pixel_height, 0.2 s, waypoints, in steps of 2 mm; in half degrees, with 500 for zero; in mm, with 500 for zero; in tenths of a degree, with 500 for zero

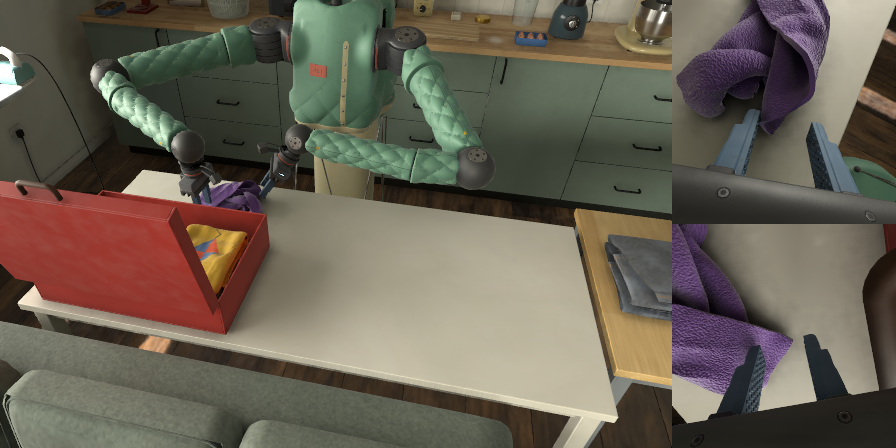R -393 906 1191, 2 100 7, -34 7 -94, 36. L -219 901 1272, -57 82 -3, -5 0 100, 44. Base. Camera 1739, 0 64 77, 100 -1 0

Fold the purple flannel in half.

R203206411500499500500 L260191412500501499500 B500500500
